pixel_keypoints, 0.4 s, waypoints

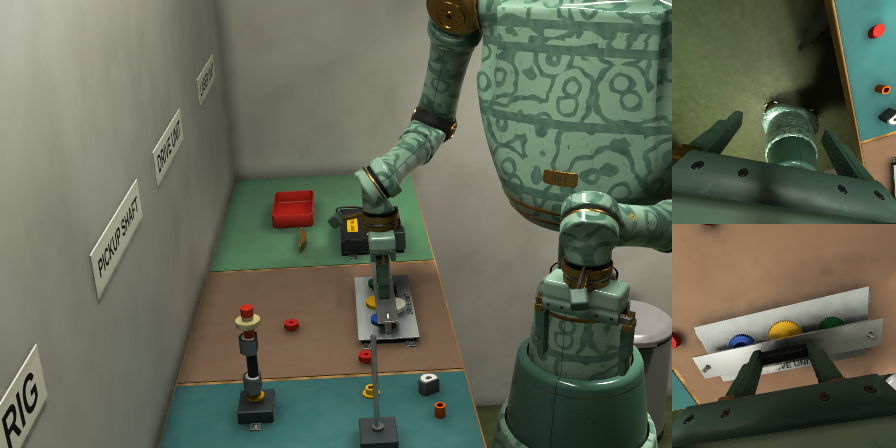R 91 116 1694, 6 93 37, -1 -37 93, 59. L 360 192 1291, 6 92 38, -82 -17 54, 110. Base. Camera 808, -6 -92 -38

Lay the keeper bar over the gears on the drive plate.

R543504500547606497544574504 L747584500 B500500500
